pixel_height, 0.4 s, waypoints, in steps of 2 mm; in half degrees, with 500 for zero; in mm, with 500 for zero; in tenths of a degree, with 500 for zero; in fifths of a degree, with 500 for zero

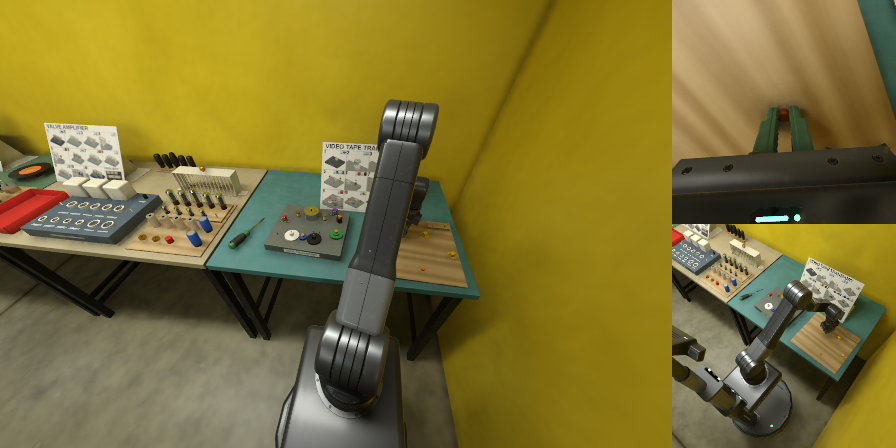R 279 664 645, 0 100 0, 59 0 80, 12. Base. Head 8 43. Camera 1527, 0 69 72, 100 0 0

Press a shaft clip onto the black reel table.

R398228446500500500488 B500500500
